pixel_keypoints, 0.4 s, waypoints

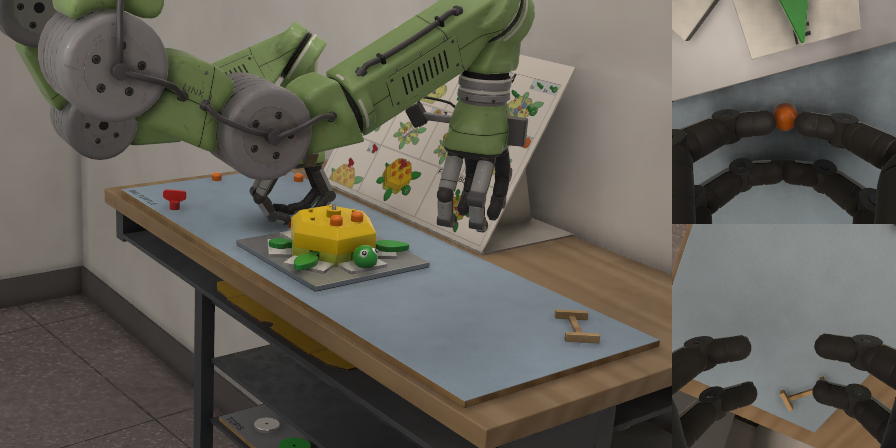R 161 0 1276, -5 95 31, 38 -27 88, 40, tips 19 -28 131, 18 28 131, -18 28 131, -18 -28 131. L -69 -4 1626, -5 95 31, -94 6 -32, 11, tips 18 14 131, 18 -13 131, -18 -7 128, -18 6 128. Base. Camera 522, 5 -95 -31

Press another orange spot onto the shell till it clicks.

R643352500627508502639490499t500500500i500500500m500500500r500500500 L464337482455454484468453481t500492496i500512494m500505497r500495497 B500500500
